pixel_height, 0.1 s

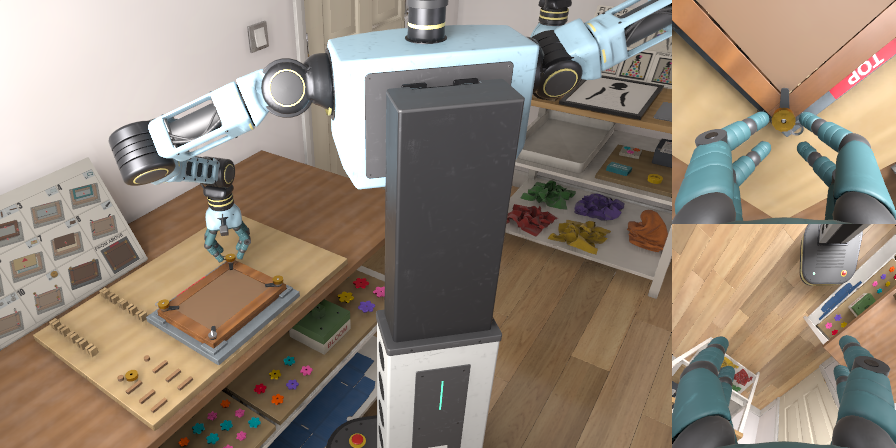R 462 480 1301, 0 100 0, -99 0 -14, 112, tips 19 -66 131, 19 66 131, -19 66 131, -19 -66 131. L -295 828 1151, 0 100 -1, -98 0 -19, 31, tips 19 23 131, 19 -23 131, -19 -23 131, -19 23 131. Base. Camera 904, -2 55 83, 100 4 0

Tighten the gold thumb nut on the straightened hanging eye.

R542080425t500500500i500500500m500500500r500500500 L227250077501474500499t500500500i500499500m500500500r500500500 B500500500
